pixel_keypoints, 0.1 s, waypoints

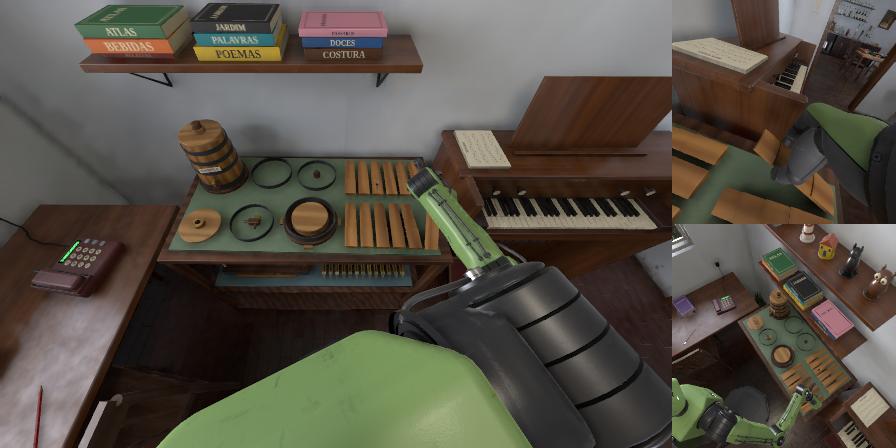R 336 -68 797, 1 24 97, 100 3 -2, 22, tips 15 21 125, 15 71 126, 6 44 69, -10 41 61. Base. Camera 1530, 0 -54 -84

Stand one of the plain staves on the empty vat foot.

R615442472594463476602463477t500507499i500493499m500500500r500500500
